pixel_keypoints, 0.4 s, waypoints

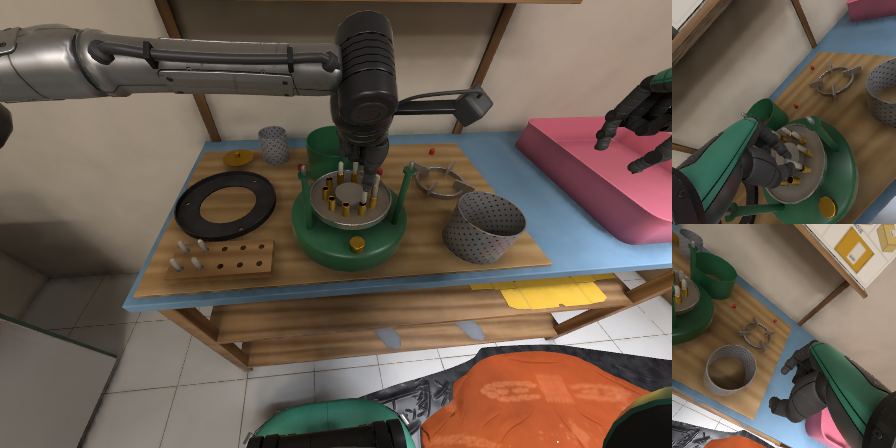R 395 -101 329, -2 66 75, -9 -75 66, 24, tips 15 20 125, 15 73 126, 7 43 74, -10 40 66, -21 39 59. L 55 -77 414, -1 65 76, -17 75 -64, 0, tips 16 -35 125, 17 -55 126, 6 -45 63, -10 -43 56, -22 -42 51. Base. Head -6 40. Camera 446, 2 -66 -75

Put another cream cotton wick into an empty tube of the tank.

R877231500796403505771379495t500500500i500500500m500500500r500500500l500500500 L538346535529448530530437529t501491498i501509497m500500500r500500500l501501500 B500500500 E500500
